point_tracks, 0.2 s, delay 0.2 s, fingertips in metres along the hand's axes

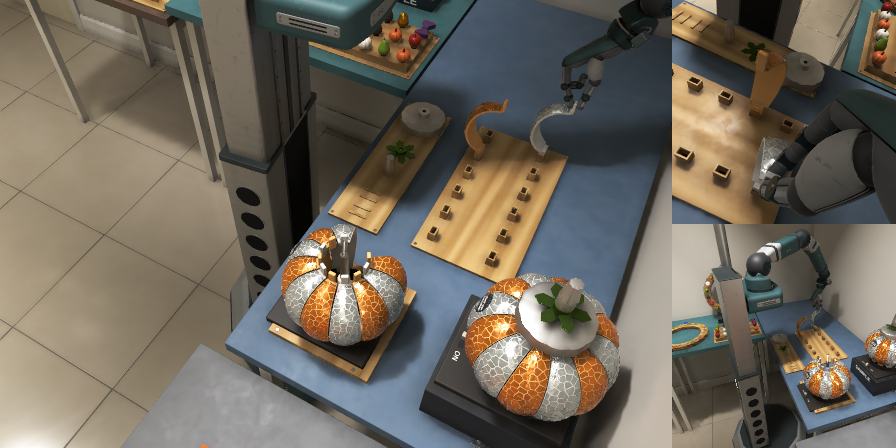R 486 -247 1201, 1 89 46, -82 -26 52, 0, tips 15 38 124, 16 55 126, 6 43 69. Base. Camera 978, 0 -61 -79
0: (585.8, 40.4, 1.145)
1: (580.0, 102.1, 1.195)
2: (569.9, 100.6, 1.206)
3 thumb: (0.015, 0.038, 0.124)
4 index: (0.016, 0.055, 0.126)
5 middle: (0.006, 0.043, 0.069)
base: (0.000, 0.000, 0.000)

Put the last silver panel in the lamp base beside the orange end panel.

0: (588.1, 36.3, 1.137)
1: (582.2, 98.6, 1.187)
2: (572.0, 97.1, 1.198)
3 thumb: (0.017, 0.049, 0.120)
4 index: (0.018, 0.045, 0.121)
5 middle: (0.006, 0.043, 0.065)
